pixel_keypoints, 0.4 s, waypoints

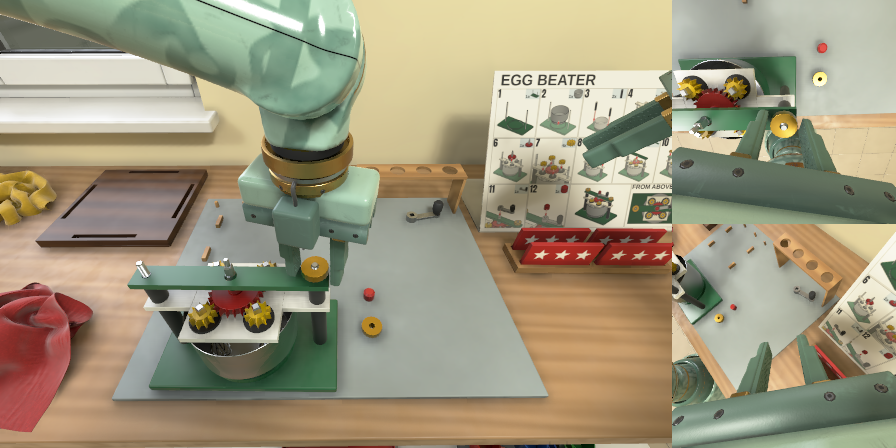R 319 -92 383, -53 38 75, 50 -58 65, 32. L -23 47 340, -1 73 68, 97 18 -19, 38. Base. Head 0 42. Camera 1280, 0 -74 -67

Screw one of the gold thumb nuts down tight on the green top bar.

R884279502 L474423505496567512462559493 B500500500
